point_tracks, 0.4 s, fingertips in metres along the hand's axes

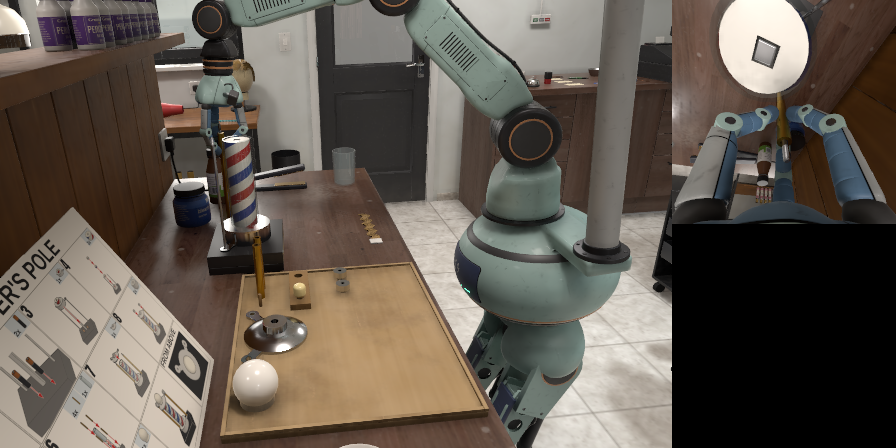R -243 -163 1101, -4 93 36, -100 -4 0, 11, tips 0 -15 146, 11 5 147, -12 5 146. Base. Camera 494, -3 -92 -39
0: (217.9, 88.1, 1.057)
1: (227.6, 146.5, 1.101)
2: (213.0, 145.8, 1.101)
3 thumb: (0.000, -0.015, 0.146)
4 index: (0.011, 0.005, 0.147)
5 middle: (-0.012, 0.005, 0.146)
base: (0.000, 0.000, 0.000)

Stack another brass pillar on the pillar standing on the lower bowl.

0: (217.9, 88.1, 1.057)
1: (231.6, 146.7, 1.101)
2: (209.0, 145.7, 1.101)
3 thumb: (0.000, -0.023, 0.146)
4 index: (0.020, 0.011, 0.146)
5 middle: (-0.019, 0.011, 0.146)
